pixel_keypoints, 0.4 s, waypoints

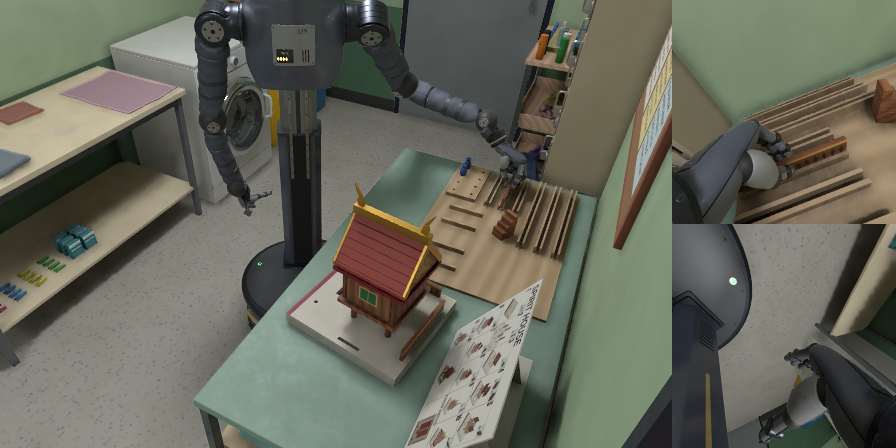R -313 -103 2158, 65 -10 76, -67 40 62, 96, tips 15 -12 123, 21 106 124, 4 106 125, -13 107 122, -28 104 102. L 574 -131 1704, -5 95 30, -90 -17 40, 3, tips 15 -38 125, 24 -56 126, 6 -57 125, -9 -40 61, -20 -39 55. Base. Camera 1821, 1 -78 -62

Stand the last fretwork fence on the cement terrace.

R402465500 L678382497670437496674437499t501487496i499506498m500507497r500499496l500499497 B500500500
